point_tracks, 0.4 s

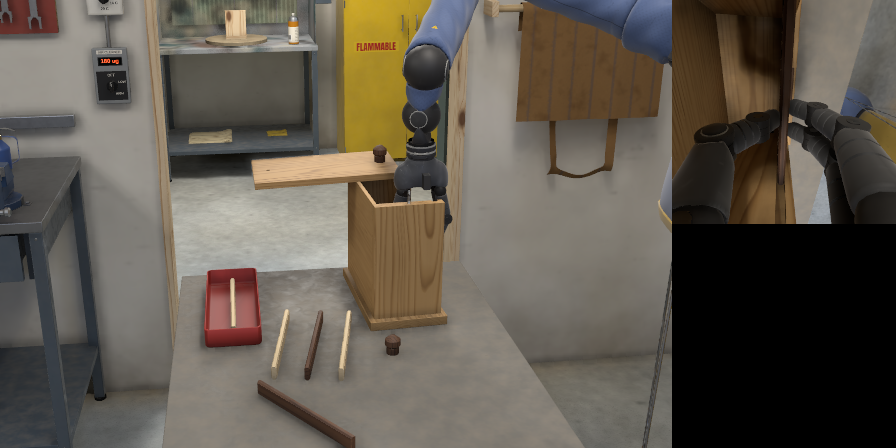R 178 27 1826, 3 93 37, 98 -9 15, 5, tips 0 -14 176, 15 13 178, -15 13 178. Base. Camera 797, -1 -94 -34
0: (419.9, 182.0, 1.781)
1: (413.9, 236.5, 1.824)
2: (425.3, 235.4, 1.828)
3: (0.000, -0.014, 0.176)
4: (0.015, 0.013, 0.178)
5: (-0.015, 0.013, 0.178)
base: (0.000, 0.000, 0.000)

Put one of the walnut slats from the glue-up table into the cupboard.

0: (420.0, 182.3, 1.781)
1: (412.3, 237.0, 1.824)
2: (427.0, 235.5, 1.829)
3: (0.000, -0.019, 0.177)
4: (0.015, 0.017, 0.178)
5: (-0.015, 0.017, 0.178)
